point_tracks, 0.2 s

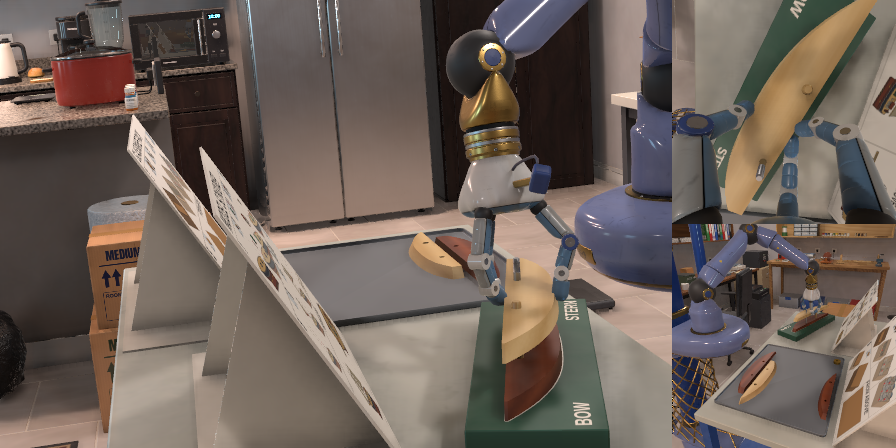R 193 75 1124, 15 99 -4, -97 15 20, 41, tips 0 -45 146, 9 17 141, -12 17 141. Base. Camera 441, -9 -97 -22
0: (497.6, 182.9, 1.128)
1: (543.2, 289.2, 1.118)
2: (486.2, 297.0, 1.130)
3: (0.000, -0.045, 0.146)
4: (0.009, 0.017, 0.141)
5: (-0.012, 0.017, 0.141)
base: (0.000, 0.000, 0.000)

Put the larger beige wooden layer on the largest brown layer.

0: (498.9, 204.0, 1.133)
1: (537.4, 311.0, 1.124)
2: (494.1, 316.7, 1.133)
3: (0.000, -0.016, 0.138)
4: (0.008, 0.000, 0.137)
5: (-0.010, -0.001, 0.136)
